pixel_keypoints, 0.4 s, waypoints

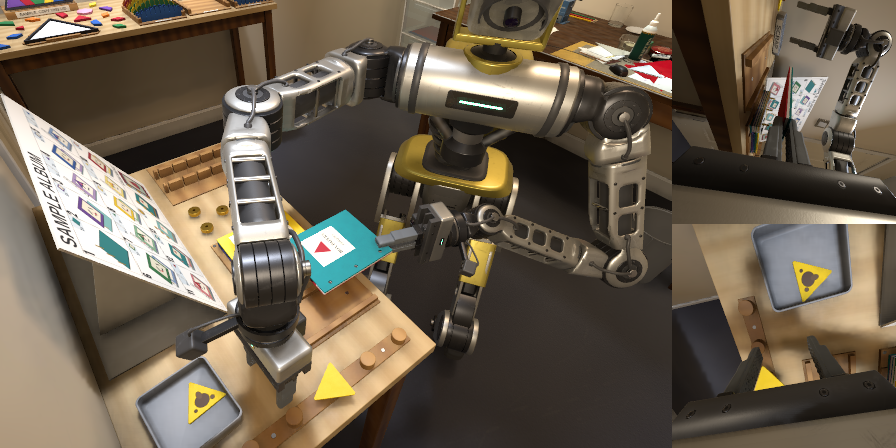R -90 204 525, -11 75 66, -64 -55 53, 63. L 83 37 700, -95 20 -25, 4 -71 -70, 7. Base. Camera 582, 4 -71 -70

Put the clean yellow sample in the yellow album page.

R508637519525745524485674529 L604509500546523503544534496 B500500500
